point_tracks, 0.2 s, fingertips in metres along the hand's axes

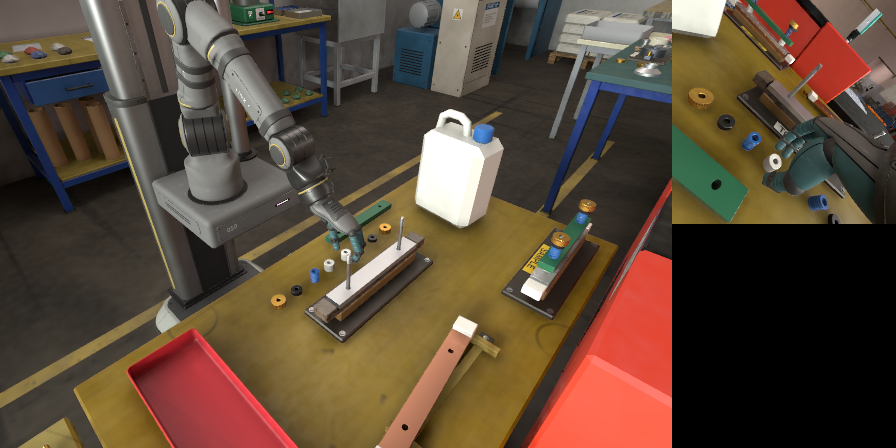R 18 51 735, 4 78 63, 72 41 -56, 31, tips 13 17 105, 20 61 106, 5 60 105. Base. Camera 497, 0 -81 -59
0: (342.3, 198.4, 0.660)
1: (334.6, 243.9, 0.750)
2: (354.4, 256.0, 0.721)
3 thumb: (0.013, 0.017, 0.105)
4 index: (0.020, 0.061, 0.106)
5 middle: (0.005, 0.060, 0.105)
base: (0.000, 0.000, 0.000)

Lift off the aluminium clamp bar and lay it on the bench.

0: (347.0, 177.3, 0.626)
1: (335.4, 226.7, 0.718)
2: (361.3, 241.6, 0.683)
3 thumb: (0.013, 0.012, 0.105)
4 index: (0.020, 0.067, 0.105)
5 middle: (0.005, 0.067, 0.105)
